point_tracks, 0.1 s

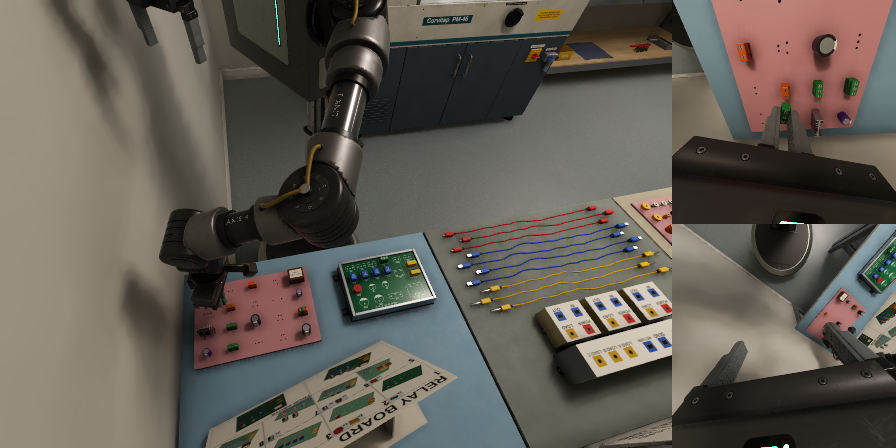R -300 -330 603, -5 60 80, 88 40 -25, 110. L -280 180 777, -12 59 79, -6 79 -60, 12. Camera 813, 5 -60 -80
0: (146.6, -34.3, 0.507)
1: (147.7, 36.1, 0.620)
2: (200.7, 54.9, 0.587)
10: (208.7, 274.8, 0.681)
11: (216.1, 304.5, 0.767)
12: (219.8, 292.1, 0.786)

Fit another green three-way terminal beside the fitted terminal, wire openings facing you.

0: (147.1, -34.3, 0.507)
1: (148.0, 36.0, 0.619)
2: (201.0, 55.0, 0.587)
10: (234.8, 269.1, 0.692)
11: (238.2, 296.4, 0.782)
12: (245.3, 286.7, 0.798)
